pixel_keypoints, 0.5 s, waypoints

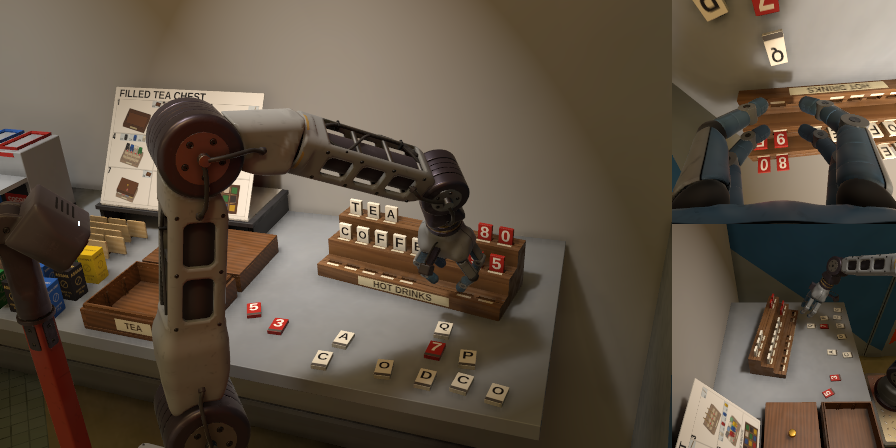R 207 89 1208, 20 60 77, -87 -25 43, 33, tips 18 -25 146, 18 25 147, -18 25 147, -18 -25 147. Base. Camera 1510, -6 -90 -44

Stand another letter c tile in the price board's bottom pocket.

R557516497561615464530597465t500500500i500500500m500500500r500500500 B500501500
